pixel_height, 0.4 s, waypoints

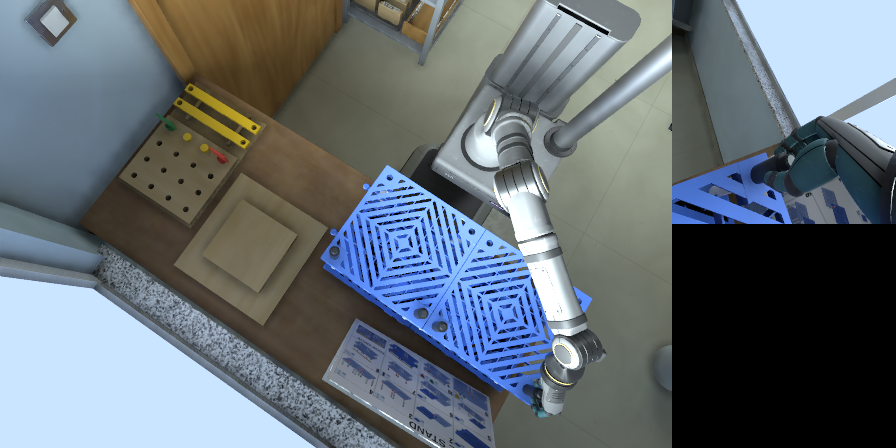R 437 1000 -153, 0 100 0, -8 0 -100, 20, tips 13 23 104, 18 55 105, 3 56 105. Base. Camera 1264, 0 98 22, 100 1 0

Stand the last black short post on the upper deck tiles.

R540393278500500500514t500490500i500509500m500510500
